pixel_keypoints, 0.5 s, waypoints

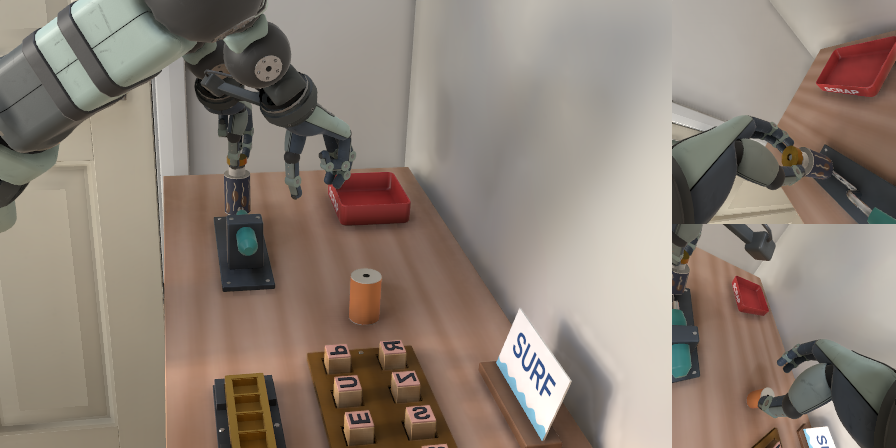R -25 -49 1083, -3 90 43, 74 -27 62, 45, tips 13 10 104, 20 68 105, 5 68 105, -9 34 55. L -142 -99 1307, -3 90 43, -10 43 -90, 27, tips 12 -20 105, 20 -58 105, 5 -60 106, -8 -35 48. Base. Camera 1415, 3 -90 -43

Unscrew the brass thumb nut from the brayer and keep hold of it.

R481294500459447501497430499t500500500i500500500m500499500r500500500 L400278500383404503418392497t501507500i500494500m500494499r500501505 B500500500
